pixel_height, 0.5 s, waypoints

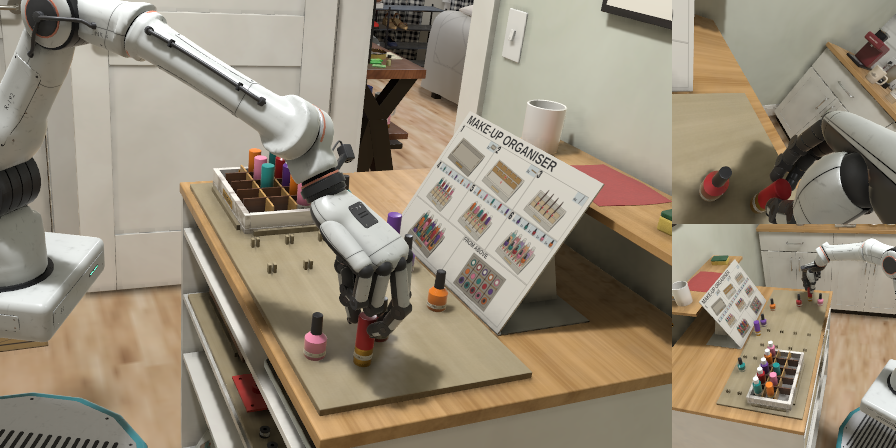R 94 576 983, 0 100 0, 83 0 -56, 19, tips 21 47 176, 34 87 178, 9 87 178, -14 57 90, -30 56 82. Camera 668, 3 40 92, 100 -8 0

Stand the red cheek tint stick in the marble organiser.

R369270163500500500485t501511496i499494498m500494498r500501492l500502493
